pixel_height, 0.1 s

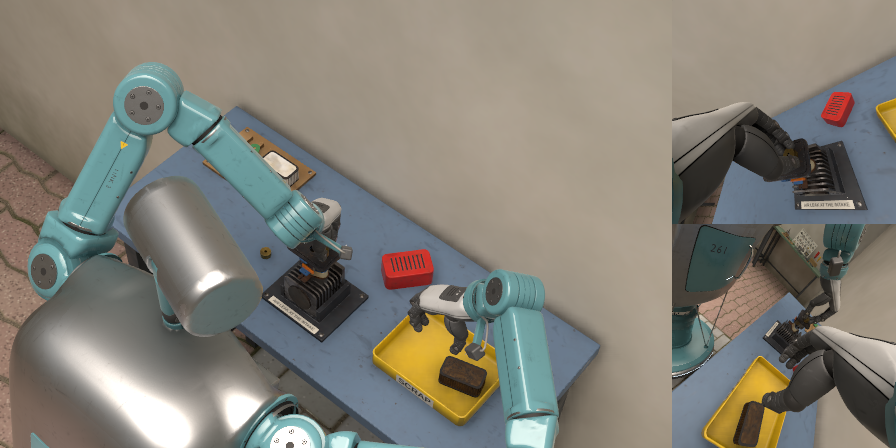R 177 1498 975, 0 100 0, -75 0 66, 53, tips 15 13 125, 21 81 125, 4 80 126. L -3 1514 1161, 1 100 0, -30 0 -95, 11, tips 16 -31 124, 21 -57 125, 3 -58 126. Base. Camera 1680, 1 78 63, 100 -1 0

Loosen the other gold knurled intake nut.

R436334183500500500501t500500500i500500500m500500500 L323246167500441500489t502476491i499517493m501511495 B500500500
